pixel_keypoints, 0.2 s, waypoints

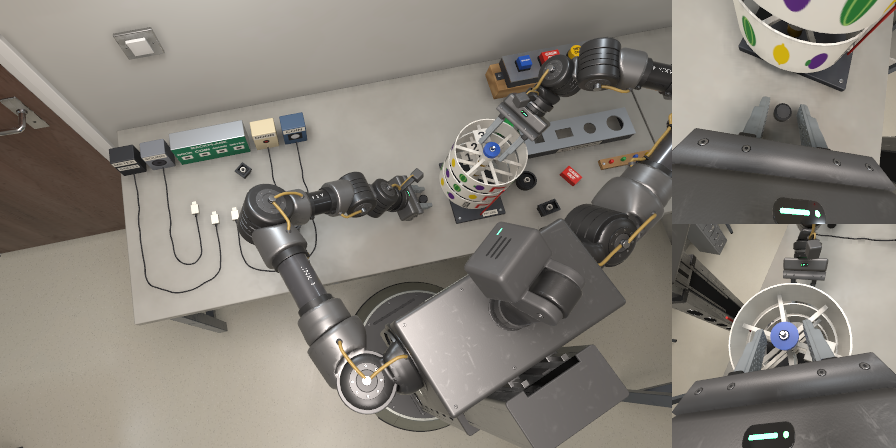R 375 -181 1147, -53 65 55, -66 -72 21, 52. L 239 -71 1318, 66 -4 75, 36 89 -27, 39. Base. Camera 1269, 0 -28 -96

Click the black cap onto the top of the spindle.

R693326500 L561461502590475502581447502 B500500500
